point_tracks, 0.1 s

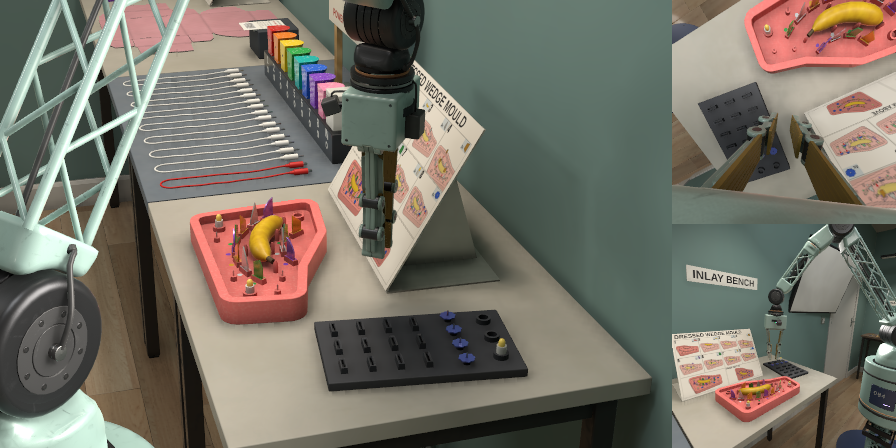R 62 19 1674, -1 90 43, 34 -41 85, 27. Base. Camera 1653, 0 -91 -42
0: (378.8, 161.7, 1.622)
1: (371.8, 242.4, 1.655)
2: (381.4, 229.5, 1.694)
base: (0.000, 0.000, 0.000)

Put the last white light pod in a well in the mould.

0: (407.1, 170.5, 1.592)
1: (402.2, 253.3, 1.621)
2: (407.3, 239.7, 1.663)
